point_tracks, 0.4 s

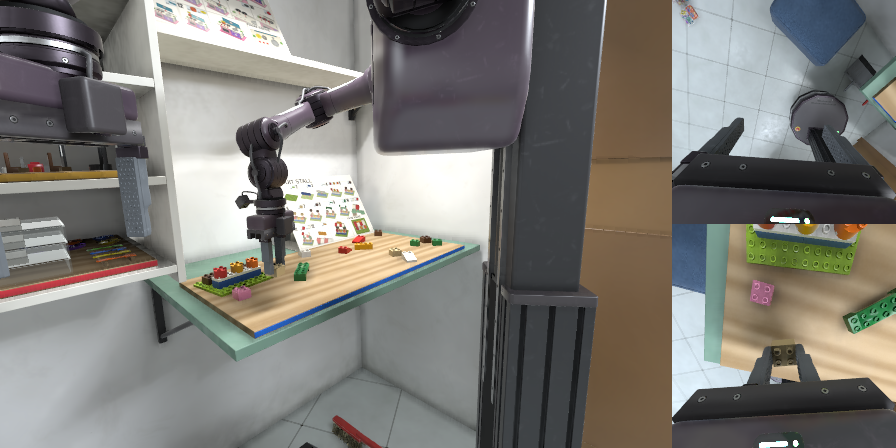R -137 95 734, 4 98 17, 45 -17 88, 31. L -203 11 257, 4 98 18, 19 -18 97, 110. Base. Camera 308, -4 -98 -17
0: (270.1, 212.4, 0.713)
1: (266.7, 268.5, 0.712)
2: (280.5, 262.2, 0.756)
10: (48.6, 74.7, 0.236)
11: (140.6, 222.2, 0.320)
12: (-25.6, 261.0, 0.194)
base: (0.000, 0.000, 0.000)

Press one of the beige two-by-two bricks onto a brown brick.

0: (231.8, 204.6, 0.762)
1: (233.0, 255.4, 0.775)
2: (239.6, 253.3, 0.792)
10: (47.5, 75.1, 0.236)
11: (139.9, 222.5, 0.320)
12: (-26.8, 261.5, 0.194)
